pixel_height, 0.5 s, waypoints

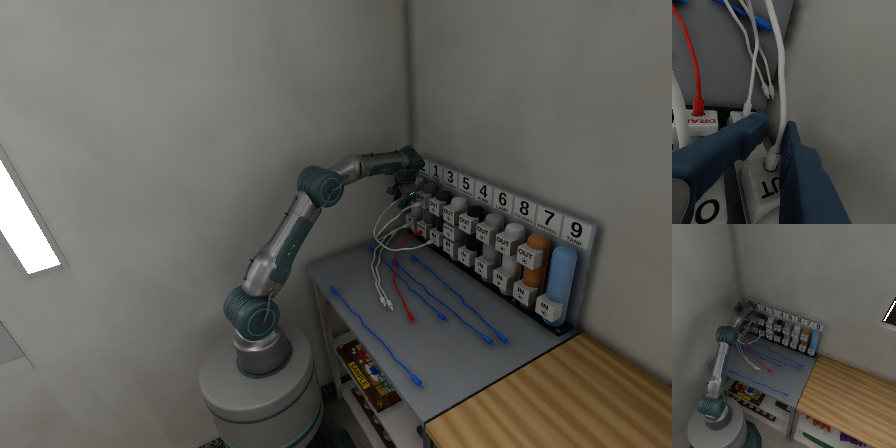R 158 675 1385, -13 84 53, -37 -54 76, 21. Base. Camera 867, -6 48 88, 99 13 0

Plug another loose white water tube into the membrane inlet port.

R393196224498502498500 B500500500
